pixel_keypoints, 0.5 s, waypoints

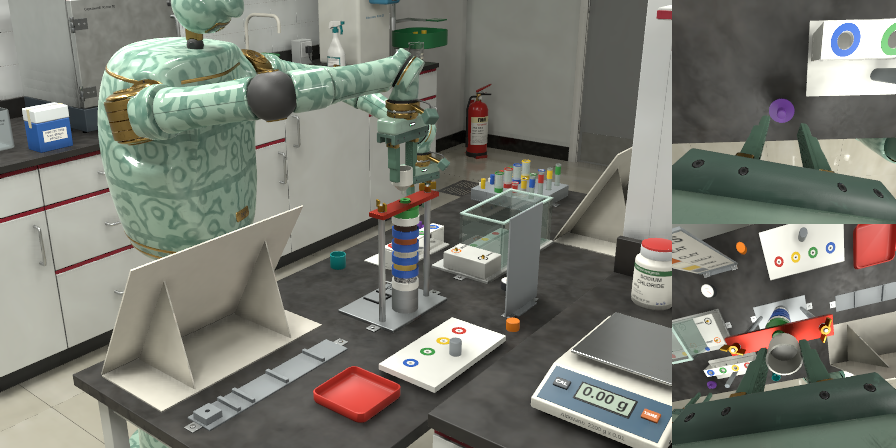R 138 -105 1627, 3 94 34, -66 27 -70, 42. L 228 -51 2178, 3 94 34, -84 21 -51, 40. Base. Camera 794, -3 -94 -35

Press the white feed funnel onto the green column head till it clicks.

R568354509575434506561442512 L581409500 B500500500
